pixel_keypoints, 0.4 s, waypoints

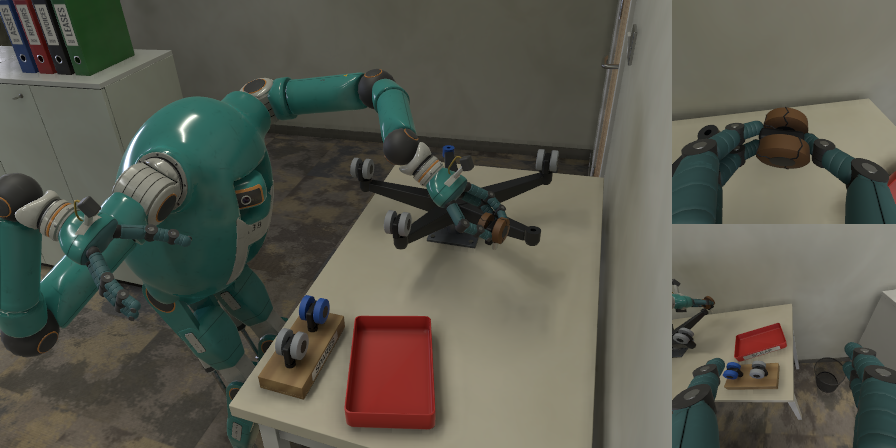R -270 72 849, 88 48 5, -31 63 -71, 126, tips 0 -75 146, 12 74 147, -12 74 147. L 298 7 1081, 72 68 -14, -57 48 -67, 40, tips 0 27 143, 12 -30 146, -12 -31 146. Base. Camera 796, -9 -84 -53

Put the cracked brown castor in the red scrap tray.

R250513500 L556504468583591462601576445t500461480i500538485m500538485 B500500500
